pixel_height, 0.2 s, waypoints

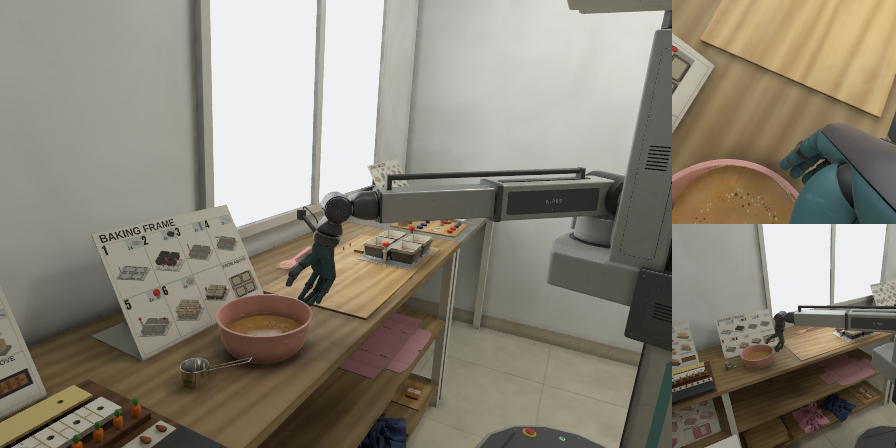R -76 455 1077, -59 66 -47, 37 73 57, 66, tips 15 7 122, 21 88 123, 4 88 123, -12 89 120, -28 89 104. Base. Camera 570, 1 25 97, 100 -4 0

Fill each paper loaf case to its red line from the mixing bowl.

R297298090500499500501t499499500i500499500m500500500r500500500l501499500 B500500500
